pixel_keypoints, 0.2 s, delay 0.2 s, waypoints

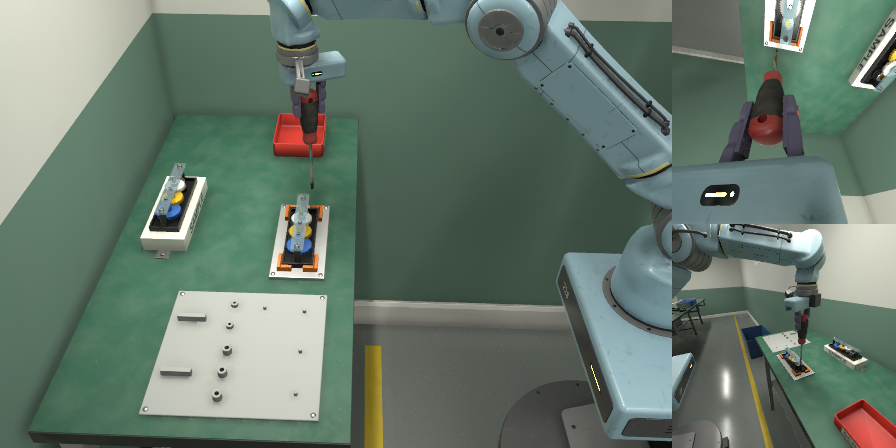R -61 -197 1035, 1 78 63, -94 22 -25, 31. Base. Camera 741, 0 -76 -65

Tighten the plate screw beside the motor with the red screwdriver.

R450230469459329472450337473 B500500500
